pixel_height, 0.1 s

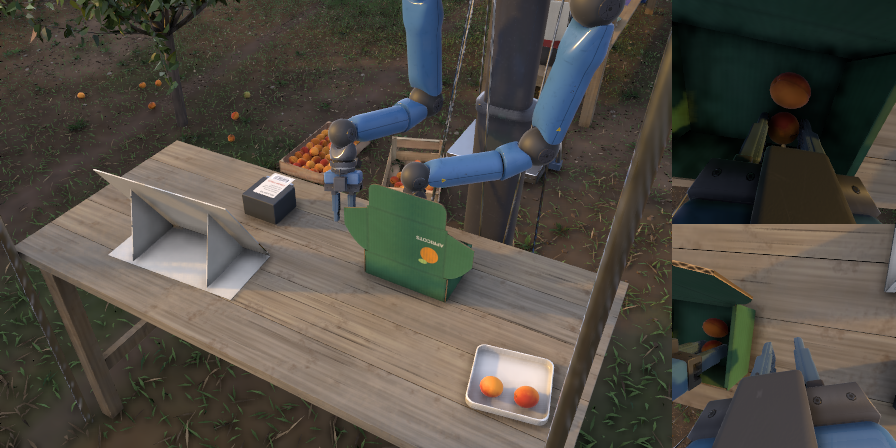R -11 1004 1332, -1 92 -40, -97 9 21, 29. L 160 1084 1280, -5 99 -9, -85 0 53, 43. Base. Camera 1120, -2 61 79, 100 3 0

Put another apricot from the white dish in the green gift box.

R343215115 L407250033500500500513 B500500500
